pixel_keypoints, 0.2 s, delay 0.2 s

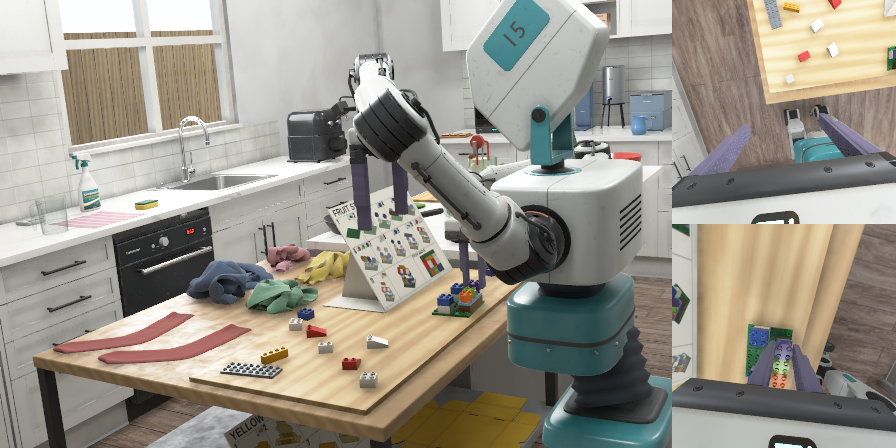R 352 149 2032, 8 98 20, 88 3 -48, 30. L 87 -15 1453, 8 98 20, 53 -21 82, 128. Base. Camera 657, -8 -98 -20

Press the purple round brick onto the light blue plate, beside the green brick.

R634522501629589500644591502 L542388500 B500500500
